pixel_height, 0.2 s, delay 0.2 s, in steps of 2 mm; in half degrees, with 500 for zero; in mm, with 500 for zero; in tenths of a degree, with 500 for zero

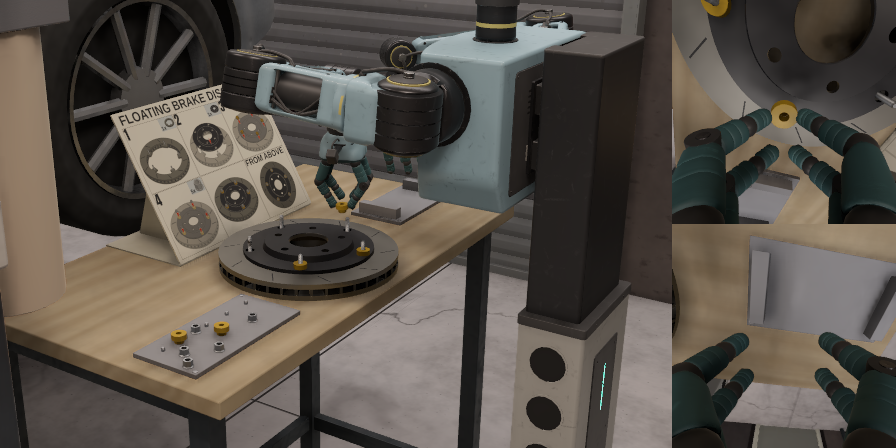R 144 578 1941, 9 99 -4, 40 0 92, 59, tips 19 -37 131, 19 38 131, -19 37 131, -19 -37 131. L 17 591 1754, 3 100 9, -97 1 26, 19, tips 19 18 131, 19 -18 131, -19 -12 130, -19 12 130. Base. Camera 1546, 0 35 94, 100 0 0

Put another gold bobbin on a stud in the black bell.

R405161484500500500499t500500500i500500500m500500500r500500500 L350193476502498500486t500499500i500502500m500497501r500502501 B500500500
